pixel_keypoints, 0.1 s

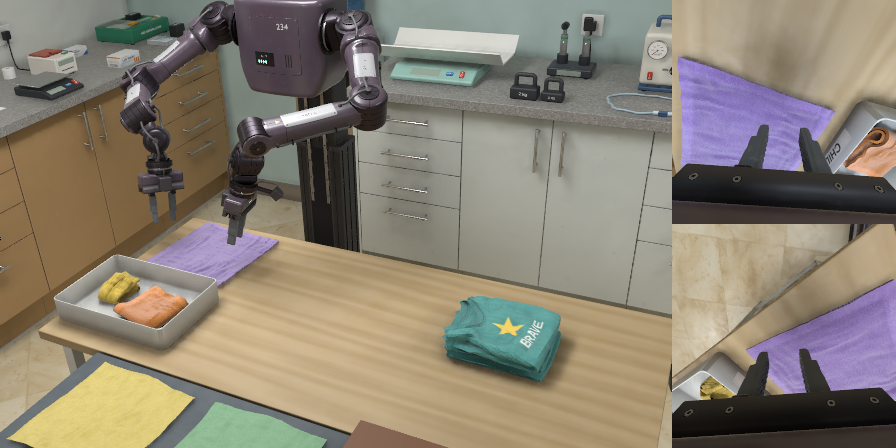R -461 -19 1961, 4 97 24, 86 -15 49, 37. L -254 30 1844, -20 87 44, -26 39 -88, 37. Base. Camera 985, -5 -88 -47

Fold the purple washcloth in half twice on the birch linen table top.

R320430493315498495336494493 L399461496391532495397518496 B500500500
